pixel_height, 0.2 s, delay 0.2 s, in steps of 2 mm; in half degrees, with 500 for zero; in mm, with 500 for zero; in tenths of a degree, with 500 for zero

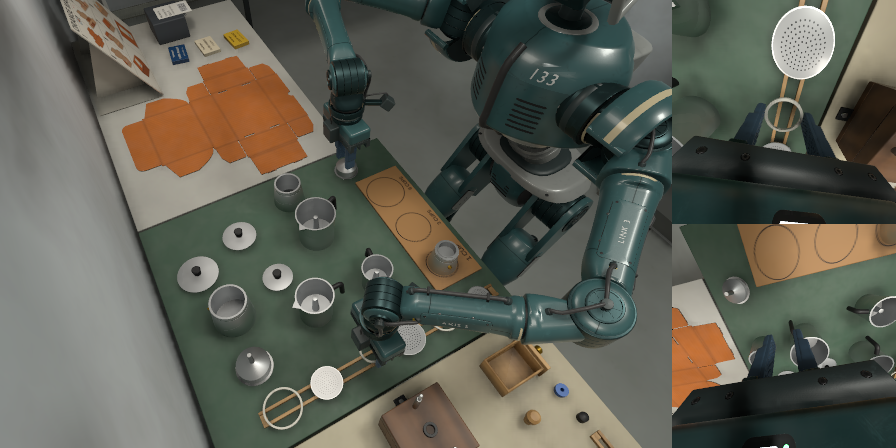R 20 710 676, 0 100 0, 49 0 -87, 26. L 72 845 301, -1 100 0, 47 0 -88, 51. Base. Camera 1674, 0 82 58, 100 0 0

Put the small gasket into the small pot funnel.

R345157482500500500500 L402300438501533499494 B500500500
